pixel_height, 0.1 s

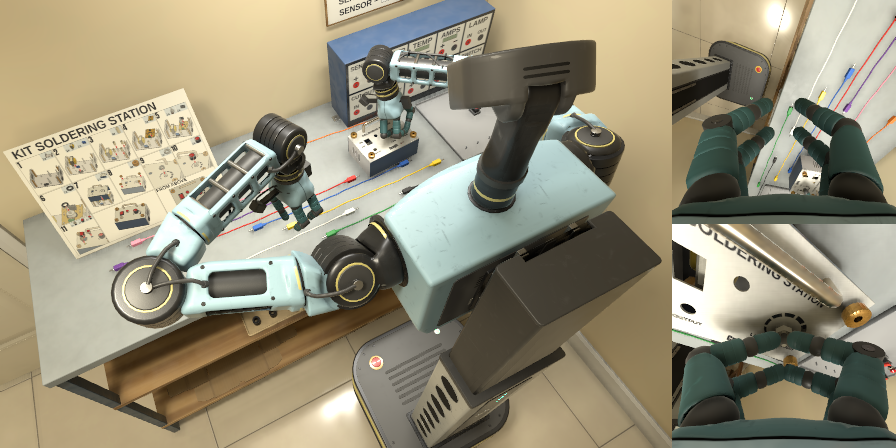R 133 887 862, 31 94 -13, 44 -2 90, 5, tips 19 -10 109, 19 10 109, -19 5 107, -19 -5 107. L -119 742 506, 0 100 0, -72 0 70, 21, tips 18 18 131, 19 -19 131, -19 -19 131, -19 19 131. Base. Camera 963, -4 84 54, 100 5 0

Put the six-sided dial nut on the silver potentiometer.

R398136072506570507495t500508496i500487490m500492493r500507494 L297214221i500500500m500501500r500500500 B500500500
